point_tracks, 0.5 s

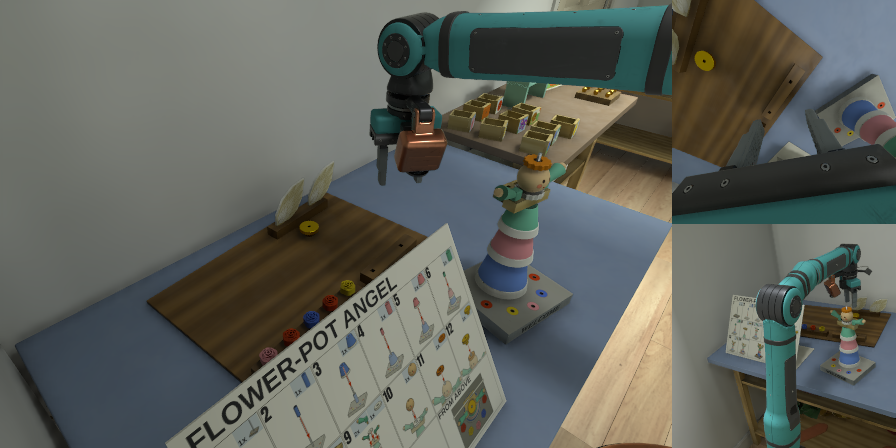R 116 -86 780, 0 82 57, 99 -8 11, 56. Base. Camera 586, 1 -81 -58
0: (405.3, 110.9, 0.711)
1: (378.6, 176.6, 0.775)
2: (419.5, 173.8, 0.784)
base: (0.000, 0.000, 0.000)

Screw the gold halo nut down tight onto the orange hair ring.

0: (344.9, 144.1, 0.792)
1: (325.2, 201.4, 0.855)
2: (362.4, 197.8, 0.867)
